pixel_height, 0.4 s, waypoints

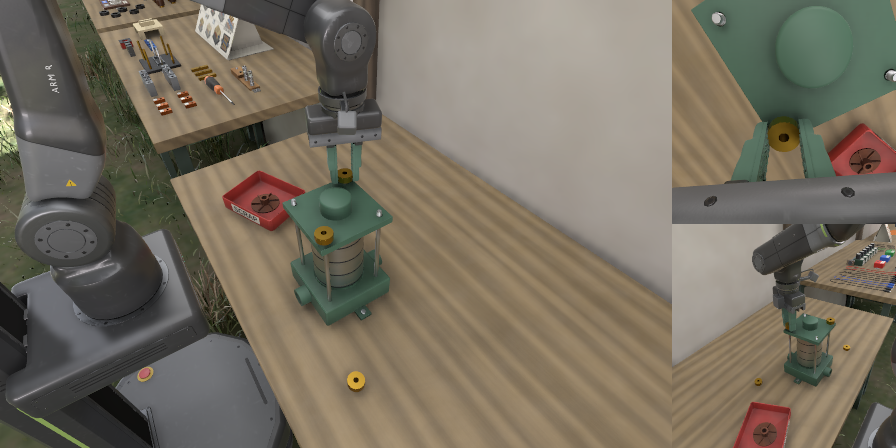R -1 387 522, 0 100 0, -99 0 -15, 25. Camera 604, -3 70 72, 100 4 0

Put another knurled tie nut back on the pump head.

R344174216500610500475
